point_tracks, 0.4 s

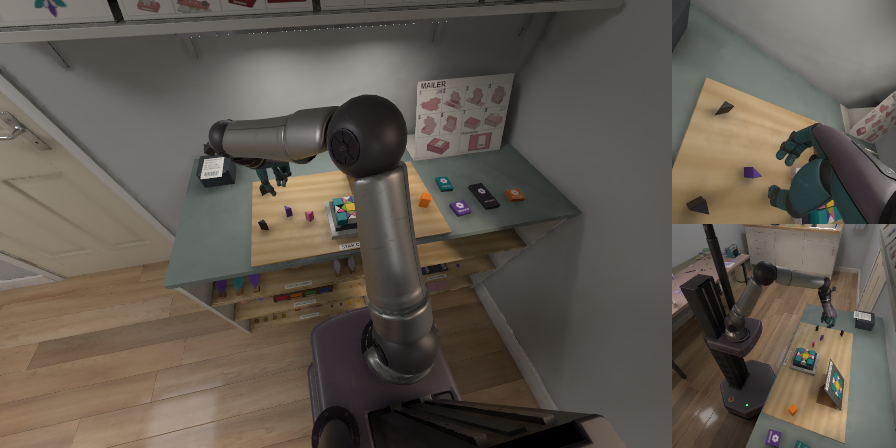R -184 -115 717, 14 72 68, 30 -69 66, 34, tips 15 22 124, 24 72 126, 6 71 125, -10 40 66, -21 39 59. Base. Head -12 54. Camera 1487, 0 -58 -81
0: (262.7, 150.5, 0.635)
1: (271.9, 191.4, 0.699)
2: (280.1, 181.4, 0.735)
3: (0.015, 0.022, 0.124)
4: (0.024, 0.072, 0.126)
5: (0.006, 0.071, 0.125)
6: (-0.010, 0.040, 0.066)
7: (-0.021, 0.039, 0.059)
base: (0.000, 0.000, 0.000)
head: (-0.204, 0.949)

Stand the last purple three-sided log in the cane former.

0: (261.1, 157.0, 0.656)
1: (277.1, 197.2, 0.698)
2: (281.5, 189.1, 0.742)
3: (0.015, 0.023, 0.124)
4: (0.024, 0.072, 0.125)
7: (-0.021, 0.040, 0.059)
